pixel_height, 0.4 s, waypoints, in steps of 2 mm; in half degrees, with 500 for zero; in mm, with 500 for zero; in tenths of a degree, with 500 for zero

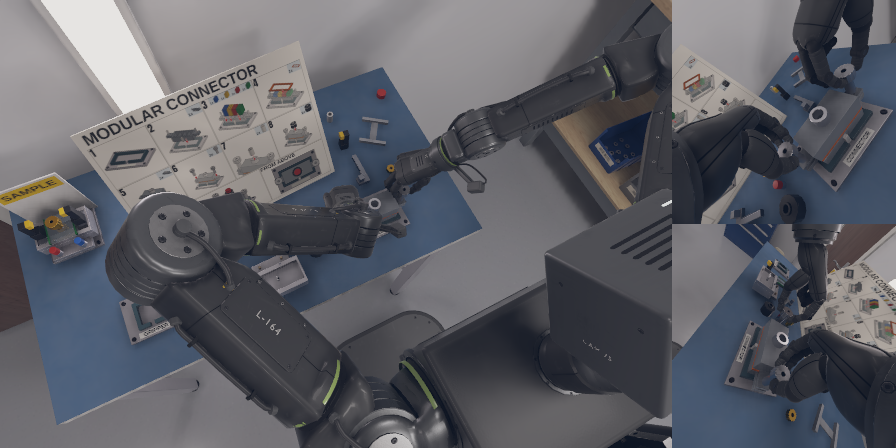R 174 770 365, 1 100 0, -99 1 -11, 17, tips 13 26 104, 20 54 105, 5 56 105, -8 35 48, -18 34 43. L 54 770 309, 0 100 -1, 14 -1 -99, 17, tips 14 -25 104, 20 -54 105, 5 -55 105, -8 -35 48, -18 -35 43. Base. Camera 1711, 4 94 35, 100 -4 0

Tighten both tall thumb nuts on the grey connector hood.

R404189471500574500485t502517494i499493498m499492497r500499501l500500500 L346214471500574500485t499482494i499508498m500508497r500499499l500501501 B500499501
